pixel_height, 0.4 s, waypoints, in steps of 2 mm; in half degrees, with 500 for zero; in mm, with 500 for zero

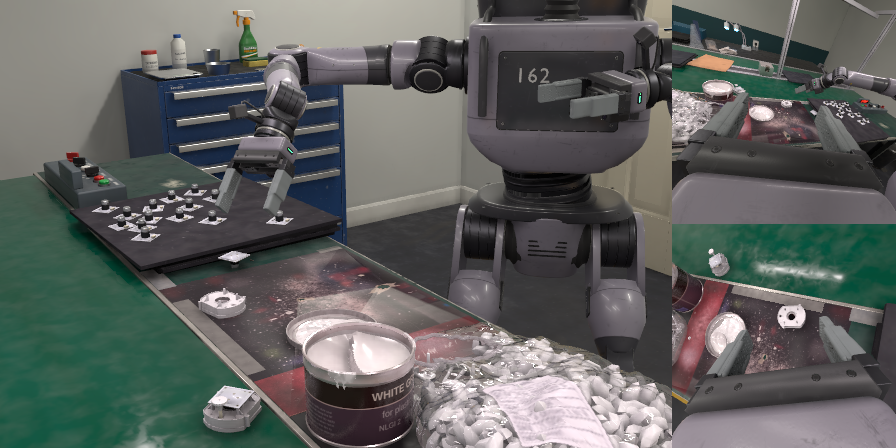R -161 390 1288, -31 72 -62, -84 9 54, 94. L 351 223 1262, -97 7 -24, -25 -7 97, 94. Camera 1311, -1 32 95, 100 3 0

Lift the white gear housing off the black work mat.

R223242438532542483500 L561099544
